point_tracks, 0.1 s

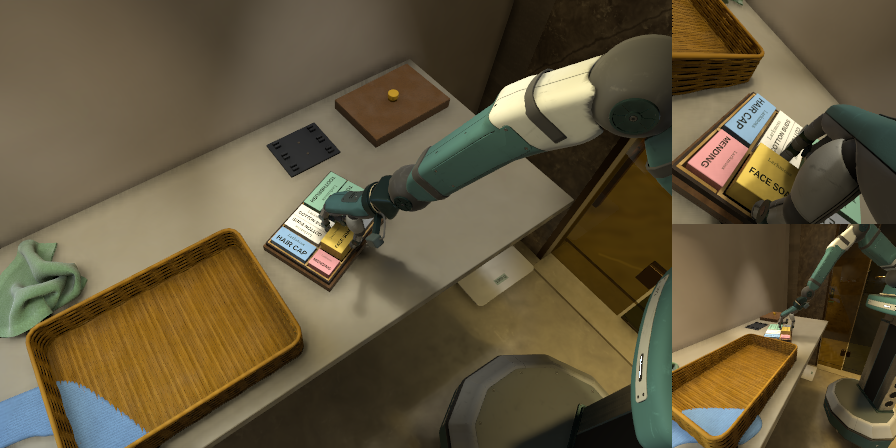R 8 21 965, -7 61 79, -81 -49 31, 30, tips 15 15 124, 15 77 125, 6 44 66. Base. Camera 1704, 0 -55 -84
0: (344.0, 194.4, 0.870)
1: (349.4, 239.9, 0.957)
2: (329.1, 227.4, 0.972)
3: (0.015, 0.015, 0.124)
4: (0.015, 0.077, 0.125)
5: (0.006, 0.044, 0.066)
base: (0.000, 0.000, 0.000)

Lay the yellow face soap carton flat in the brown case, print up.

0: (344.2, 197.3, 0.875)
1: (346.5, 240.2, 0.964)
2: (332.3, 231.4, 0.976)
3: (0.016, 0.021, 0.124)
4: (0.015, 0.072, 0.125)
